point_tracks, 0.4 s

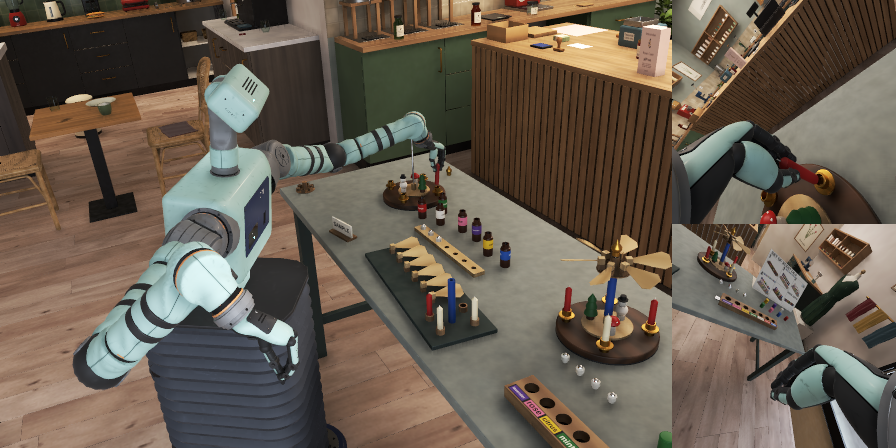R -83 224 942, 10 88 46, 96 4 -29, 0, tips 12 36 104, 18 44 105, 3 41 105. L 344 -191 2086, 10 89 45, -76 36 -54, 5, tips 12 -29 104, 18 -48 106, 3 -45 105. Base. Camera 928, -10 -89 -45
0: (269.5, 304.4, 0.887)
1: (274.8, 368.1, 0.945)
2: (287.0, 369.5, 0.939)
3: (0.012, 0.036, 0.104)
4: (0.018, 0.044, 0.105)
5: (0.003, 0.041, 0.105)
10: (435.6, 133.2, 2.032)
11: (433.8, 168.0, 2.079)
12: (438.8, 165.7, 2.093)
13: (0.012, -0.029, 0.104)
14: (0.018, -0.048, 0.106)
15: (0.003, -0.045, 0.105)
base: (0.000, 0.000, 0.000)

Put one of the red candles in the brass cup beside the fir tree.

0: (269.5, 304.3, 0.887)
1: (274.8, 368.0, 0.945)
2: (287.0, 369.5, 0.939)
3: (0.013, 0.040, 0.103)
4: (0.018, 0.042, 0.104)
5: (0.003, 0.040, 0.104)
10: (435.5, 133.9, 2.032)
11: (434.4, 168.4, 2.081)
12: (438.3, 166.6, 2.092)
13: (0.016, -0.044, 0.099)
14: (0.017, -0.036, 0.102)
15: (0.003, -0.043, 0.105)
